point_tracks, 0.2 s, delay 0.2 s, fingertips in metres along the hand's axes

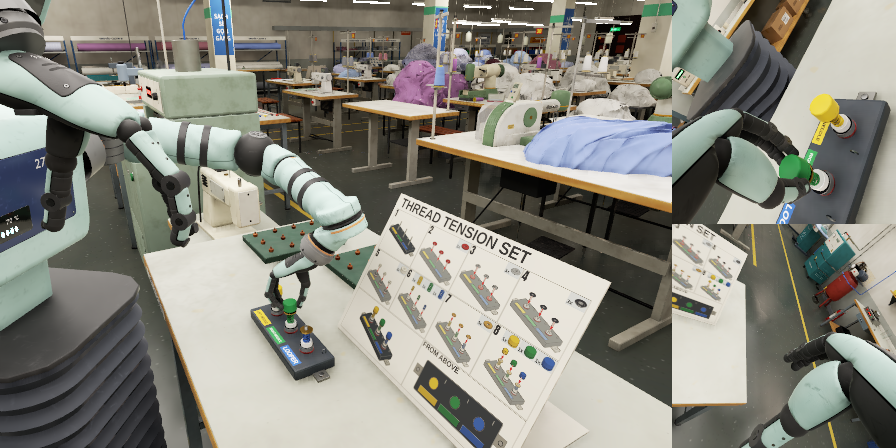R -153 -2 313, 1 93 37, 99 5 -14, 81, tips 13 -10 103, 18 89 104, 3 90 105. L -89 150 855, -1 93 36, 100 0 3, 20, tips 14 -22 104, 21 -54 105, 6 -56 105. Base. Camera 1336, -1 -93 -37
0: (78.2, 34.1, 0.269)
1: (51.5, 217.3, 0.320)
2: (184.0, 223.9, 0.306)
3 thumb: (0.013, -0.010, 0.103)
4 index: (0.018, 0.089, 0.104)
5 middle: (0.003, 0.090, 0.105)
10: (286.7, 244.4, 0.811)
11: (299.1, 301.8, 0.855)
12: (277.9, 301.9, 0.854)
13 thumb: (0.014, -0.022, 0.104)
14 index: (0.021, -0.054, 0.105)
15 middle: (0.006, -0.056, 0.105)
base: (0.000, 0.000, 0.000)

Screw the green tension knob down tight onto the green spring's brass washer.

0: (77.9, 34.1, 0.269)
1: (51.3, 217.4, 0.320)
2: (183.8, 223.9, 0.306)
10: (285.8, 243.7, 0.812)
11: (296.5, 297.1, 0.871)
12: (278.8, 306.6, 0.837)
13 thumb: (0.014, -0.018, 0.105)
14 index: (0.021, -0.058, 0.105)
15 middle: (0.006, -0.060, 0.105)
